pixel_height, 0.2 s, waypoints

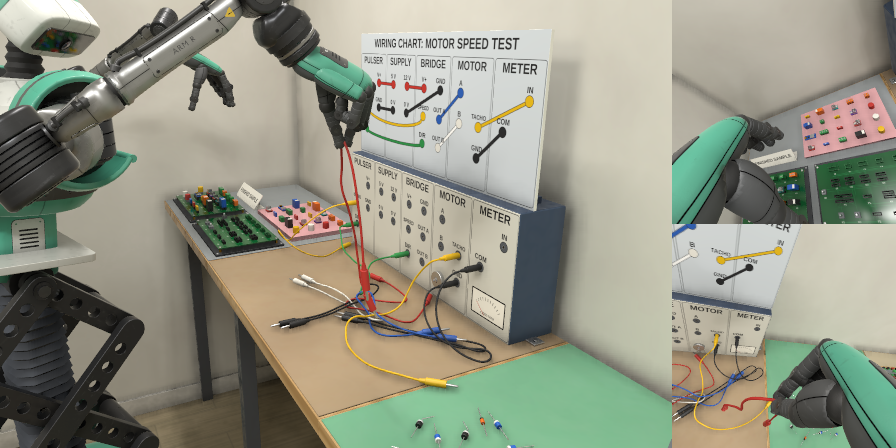R 11 132 792, 0 96 27, 100 0 1, 0, tips 14 40 126, 17 51 126, 7 45 62, -10 43 56, -22 42 51. L -320 157 1490, 0 100 0, -70 0 -71, 96, tips 15 12 123, 21 -106 124, 4 -106 125, -13 -107 122, -28 -104 102. Base. Camera 510, 0 31 95, 100 1 0

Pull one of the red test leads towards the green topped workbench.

R336134379500490500500t503521492i504481492m500500500r500500500l500500500 L211103353 B500500500
